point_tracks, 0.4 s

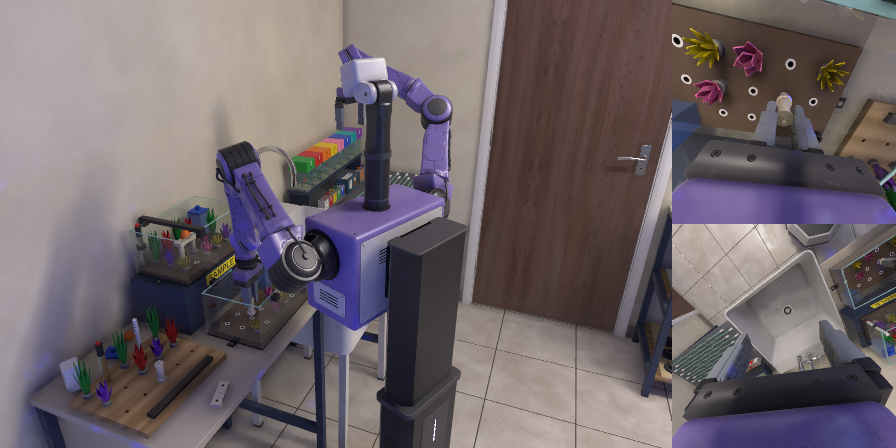R 51 -337 1693, 1 91 41, -72 29 -63, 94. L -266 236 1565, 1 91 41, -40 38 -83, 23. Base. Camera 929, -1 -91 -41
0: (350.4, 86.2, 1.643)
1: (361.9, 119.9, 1.729)
2: (338.2, 125.7, 1.657)
10: (246.3, 265.1, 1.516)
11: (245.7, 302.5, 1.547)
12: (253.2, 295.4, 1.583)
base: (0.000, 0.000, 0.000)

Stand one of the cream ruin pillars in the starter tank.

0: (350.5, 86.2, 1.643)
1: (362.0, 119.9, 1.728)
2: (338.3, 125.6, 1.656)
10: (246.5, 266.2, 1.518)
11: (246.2, 303.2, 1.550)
12: (253.1, 296.7, 1.584)
